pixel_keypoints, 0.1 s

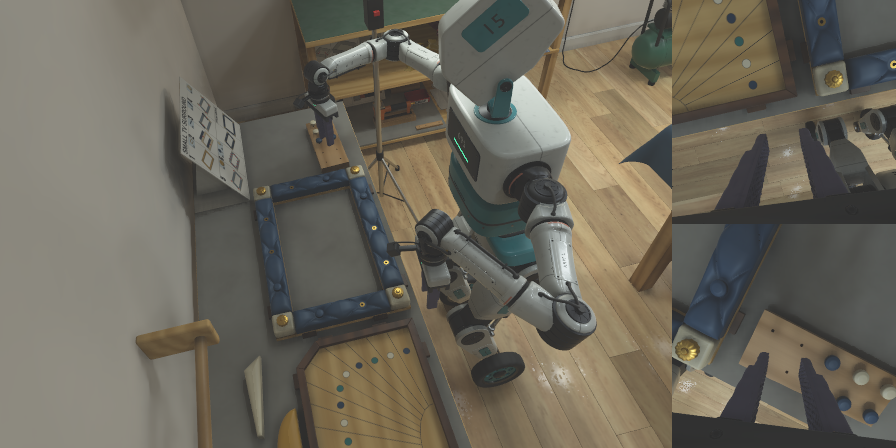R -32 -295 1737, 11 64 76, -55 -60 59, 38. L 226 173 1221, 10 64 76, -13 -75 65, 38. Base. Camera 1242, -10 -64 -76

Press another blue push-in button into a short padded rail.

R479320522486369521481355522 L594563500 B500500500
